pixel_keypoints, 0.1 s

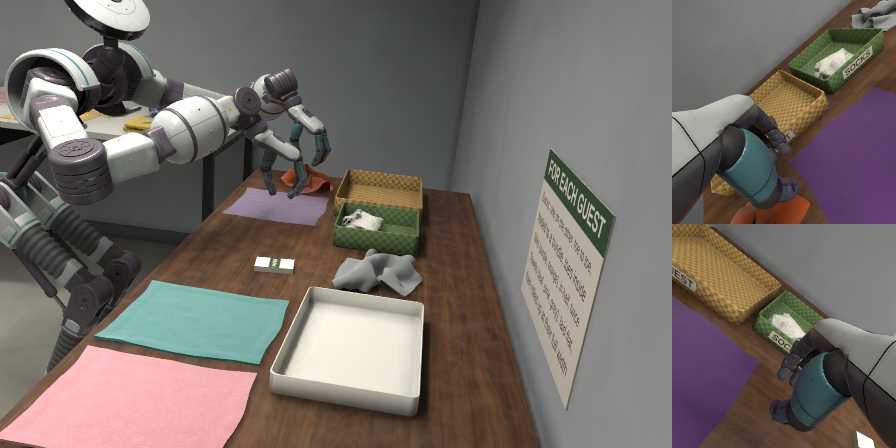R -147 -93 1707, -8 94 33, 100 7 2, 30, tips 22 34 153, 30 84 154, 6 84 154. L -91 -206 1999, -8 94 32, -93 -19 32, 34, tips 22 -31 153, 30 -85 154, 6 -85 154. Base. Camera 1402, 9 -94 -33

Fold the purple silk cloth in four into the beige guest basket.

R444384512432447513453449511t499497501i500501501m500501501 L467351498456404498474409499t500500500i500500500m500500500 B500500500
